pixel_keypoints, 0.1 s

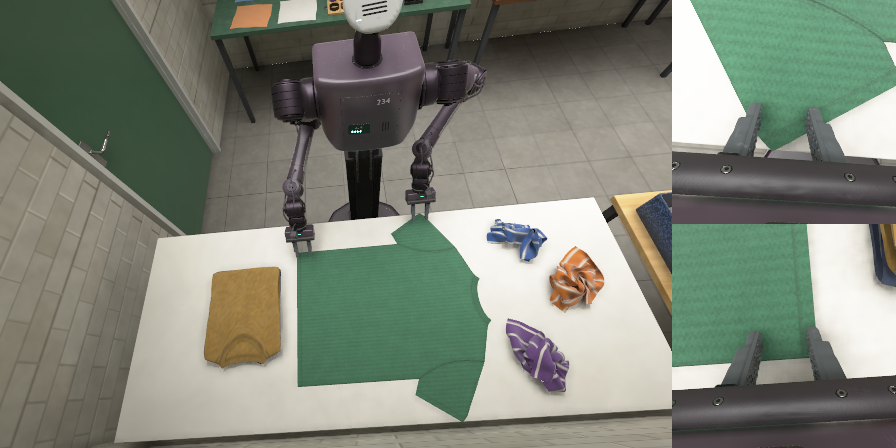R -131 121 1291, 11 86 50, -99 10 5, 42. L 349 -29 1315, 11 86 49, -99 10 4, 42. Base. Camera 2014, -9 -45 -89

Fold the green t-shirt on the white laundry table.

R462505502 L583449501 B500500500
